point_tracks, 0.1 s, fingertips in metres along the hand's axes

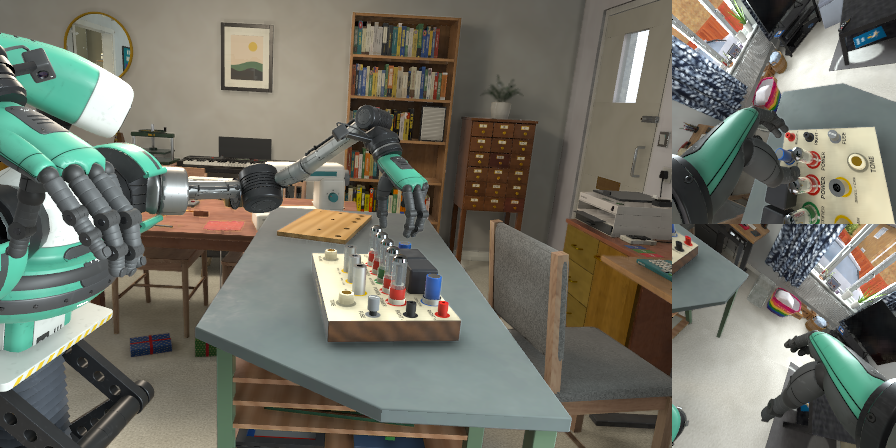R -243 25 461, -4 97 24, 99 8 -13, 96, tips 15 -12 123, 21 106 124, 4 106 125, -13 107 122, -28 104 102. L 116 3 956, -7 97 22, -61 -22 76, 57, tips 14 -11 125, 24 -84 125, 6 -83 125, -10 -41 61, -21 -39 56. Base. Camera 433, 5 -97 -24
0: (62.1, 118.6, 0.432)
1: (17.0, 245.0, 0.469)
2: (131.4, 255.8, 0.453)
3 thumb: (0.015, -0.012, 0.123)
4 index: (0.021, 0.106, 0.124)
5 middle: (0.004, 0.106, 0.125)
6 ring: (-0.013, 0.107, 0.122)
7 little: (-0.028, 0.104, 0.102)
10: (401.2, 162.6, 0.929)
11: (381.6, 220.5, 0.985)
12: (409.8, 229.3, 0.927)
13 thumb: (0.014, -0.011, 0.125)
14 index: (0.024, -0.084, 0.125)
15 middle: (0.006, -0.083, 0.125)
16 ring: (-0.010, -0.041, 0.061)
17 little: (-0.021, -0.039, 0.056)
base: (0.000, 0.000, 0.000)

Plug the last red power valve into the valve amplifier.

0: (62.2, 118.6, 0.433)
1: (17.1, 245.0, 0.469)
2: (131.5, 255.7, 0.453)
10: (391.0, 157.1, 0.924)
11: (371.9, 215.3, 0.983)
12: (400.2, 224.3, 0.921)
13 thumb: (0.015, -0.010, 0.125)
14 index: (0.023, -0.085, 0.125)
15 middle: (0.006, -0.084, 0.125)
16 ring: (-0.010, -0.040, 0.064)
17 little: (-0.021, -0.039, 0.058)
